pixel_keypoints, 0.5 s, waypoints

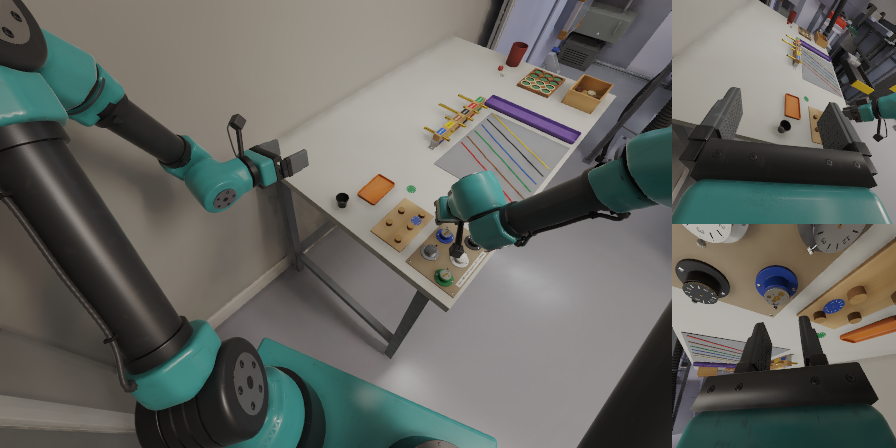R 287 -17 787, 5 21 98, -100 2 5, 36. L -111 -163 712, 69 -48 54, 72 37 -59, 94. Camera 691, 0 -58 -81

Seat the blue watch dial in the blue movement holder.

R596451556598487534579473550 L407424500
